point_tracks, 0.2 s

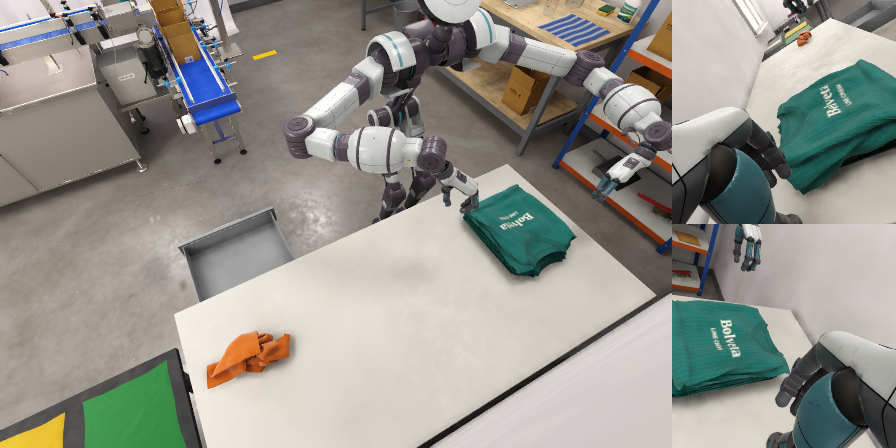R 415 -69 1262, 5 58 81, 94 24 -23, 30, tips 21 33 153, 30 83 154, 6 83 155. L 1013 -120 1393, -5 65 76, 77 -45 44, 43, tips 21 -27 153, 30 -90 155, 6 -90 155. Base. Camera 2094, -5 -59 -81
0: (463.5, 179.3, 1.165)
1: (447.8, 201.3, 1.268)
2: (462.6, 204.6, 1.256)
3: (0.021, 0.033, 0.153)
4: (0.030, 0.083, 0.154)
5: (0.006, 0.083, 0.155)
10: (620.9, 167.5, 1.303)
11: (604.3, 188.2, 1.407)
12: (596.9, 195.1, 1.380)
13: (0.021, -0.027, 0.153)
14: (0.030, -0.090, 0.155)
15: (0.006, -0.090, 0.155)
base: (0.000, 0.000, 0.000)

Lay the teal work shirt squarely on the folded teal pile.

0: (478.2, 178.2, 1.177)
1: (461.6, 200.1, 1.280)
2: (476.4, 203.4, 1.269)
4: (0.030, 0.084, 0.154)
5: (0.006, 0.084, 0.155)
10: (621.1, 168.8, 1.308)
11: (603.9, 190.0, 1.412)
12: (597.0, 196.6, 1.382)
13: (0.021, -0.026, 0.153)
